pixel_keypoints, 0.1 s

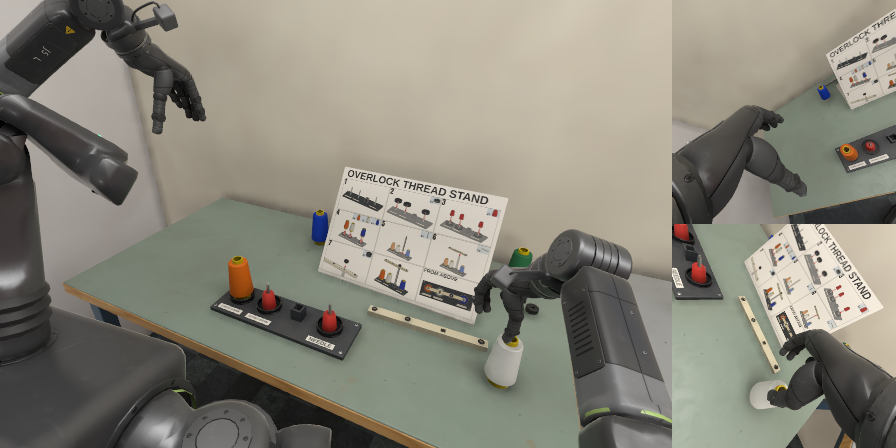R 286 173 643, -2 88 47, -20 -46 86, 59, tips 15 10 125, 23 84 125, 6 84 126, -10 40 66, -21 39 59. L -298 -198 684, -2 88 47, -32 44 -84, 96, tips 15 12 123, 21 -106 124, 4 -106 125, -13 -107 122, -28 -104 102. Base. Camera 1333, 1 -88 -47

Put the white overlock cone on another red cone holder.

R691569488689677484660627493t500500500i500500500m500500500r500500500l500500500 L331241500322355500364337500
